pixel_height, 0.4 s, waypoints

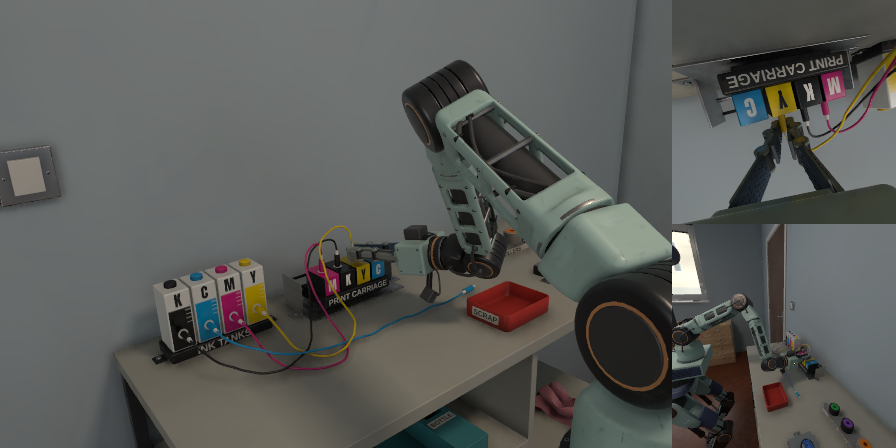R 24 394 1057, -78 16 61, -61 1 -79, 10. Base. Camera 496, -2 30 95, 100 6 0

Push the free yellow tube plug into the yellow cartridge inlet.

R360263072494501494490 B500500500
